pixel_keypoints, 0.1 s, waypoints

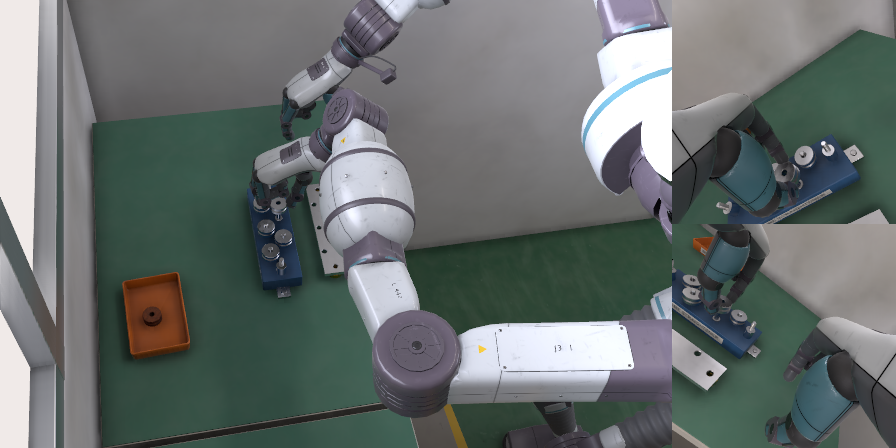R -54 -187 1615, -9 61 79, -95 20 -26, 34, tips 21 21 153, 21 96 155, 9 54 93. L -106 -43 1511, -10 60 79, 98 -10 19, 13, tips 21 -35 153, 23 -81 155, 9 -56 78. Camera 1265, 6 -60 -80

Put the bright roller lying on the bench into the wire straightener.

R476291500486354500457362499t500500500i500500500m500500500 L445403504447468503436468504t501490497i502511497m500500500
